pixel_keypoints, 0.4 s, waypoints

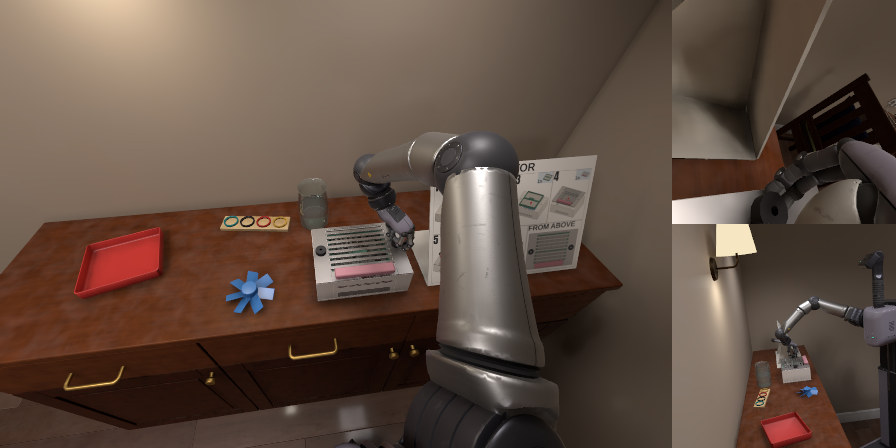R 153 44 694, 0 69 72, 74 49 -47, 19, tips 13 23 104, 20 55 105, 5 55 105, -8 34 52. Base. Head -33 46. Camera 1485, 0 -70 -72

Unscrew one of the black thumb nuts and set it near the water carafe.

R568471499556526483564523516t501517495i499493498m500493497r500500497 B500500500
